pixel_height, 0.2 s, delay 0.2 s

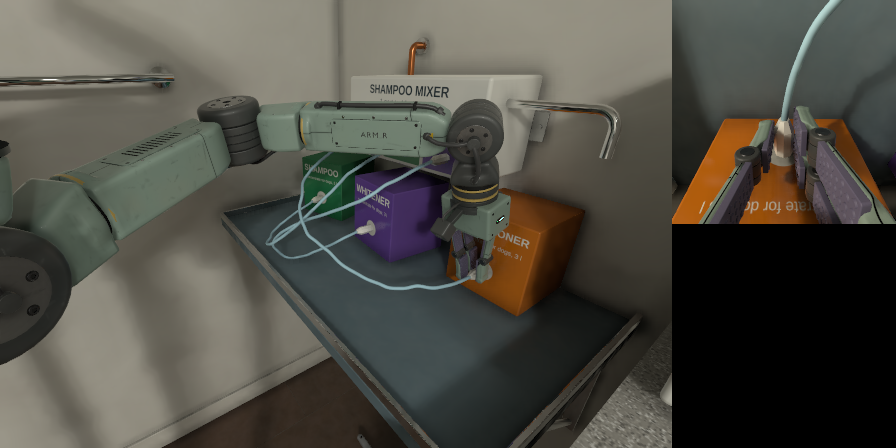R 234 314 476, 21 97 14, -55 0 83, 16. Base. Camera 382, -1 43 90, 100 2 0

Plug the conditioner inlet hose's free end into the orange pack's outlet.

R473267070500500500516 B500500500
